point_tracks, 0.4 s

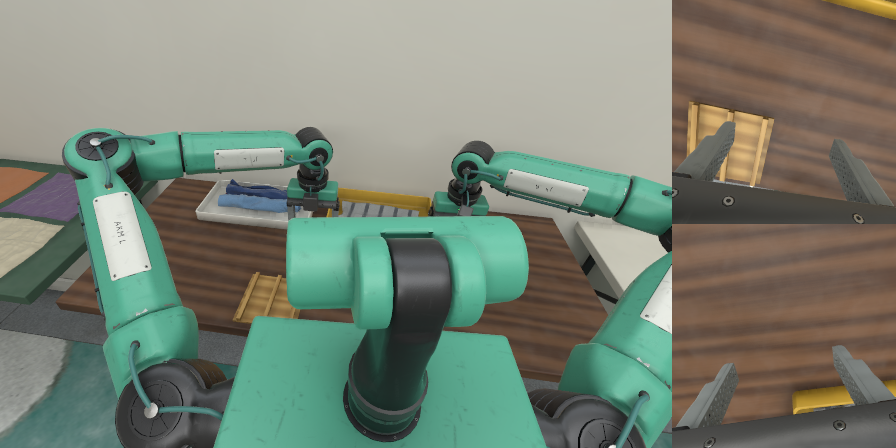R 271 38 836, -4 78 62, -99 -9 5, 90. L -55 5 858, -3 78 62, 100 8 -6, 90. Base. Camera 698, 4 -78 -62
0: (460.9, 197.3, 0.762)
1: (471.3, 241.0, 0.833)
2: (424.7, 236.8, 0.839)
10: (312.0, 183.4, 0.783)
11: (334.8, 227.0, 0.855)
12: (290.4, 223.3, 0.861)
base: (0.000, 0.000, 0.000)

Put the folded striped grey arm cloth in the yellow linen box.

0: (466.8, 207.2, 0.731)
1: (477.5, 251.7, 0.802)
2: (429.1, 247.8, 0.807)
10: (306.8, 192.4, 0.752)
11: (330.7, 237.1, 0.823)
12: (284.7, 233.1, 0.828)
